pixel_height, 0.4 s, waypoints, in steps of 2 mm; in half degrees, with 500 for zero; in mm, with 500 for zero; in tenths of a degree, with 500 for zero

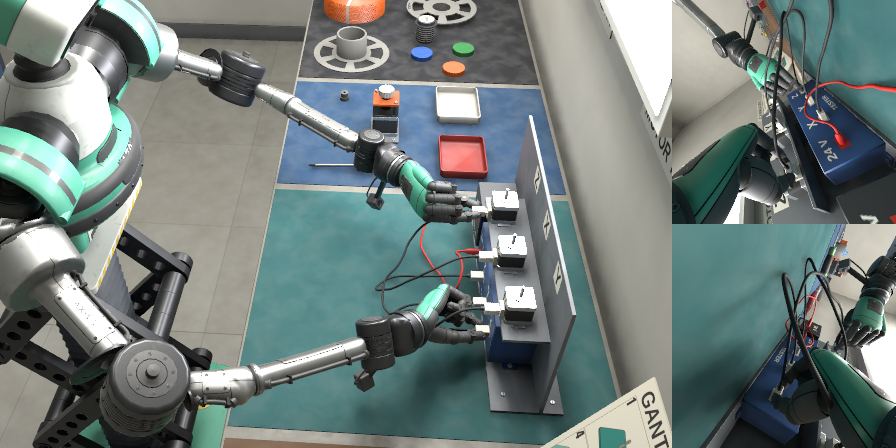R 224 921 735, 93 37 -1, -3 9 100, 1, tips 18 38 124, 16 61 125, 6 45 63, -10 43 56, -22 42 51. L 232 835 928, 99 9 -15, 14 6 99, 2, tips 15 -35 123, 16 -59 125, 7 -45 63, -10 -43 56, -22 -42 51. Base. Camera 1840, 0 68 73, 100 0 0

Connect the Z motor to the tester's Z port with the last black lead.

R478328461500501499499t502537480i508462479m500500500r500500500l500500500 L475207502500498499498t505464481i507537478m500500501r500500500l500501501 B500500500
